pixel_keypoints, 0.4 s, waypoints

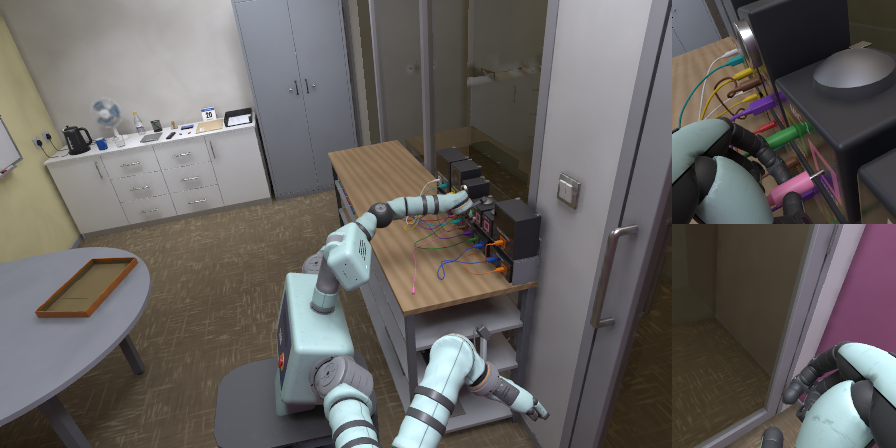R 376 359 838, 52 53 67, 61 32 -73, 12, tips 14 22 91, 14 57 92, 6 36 62. L 533 -11 1676, 57 67 47, 17 47 -87, 2, tips 16 -28 90, 17 -47 91, 5 -38 53. Base. Camera 1013, -13 -86 -49

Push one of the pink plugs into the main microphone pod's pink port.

R673745501680761503697778498t500500500i500500500m500500499 L620462499634493502634492496t502490496i501511494m501500499 B500500500
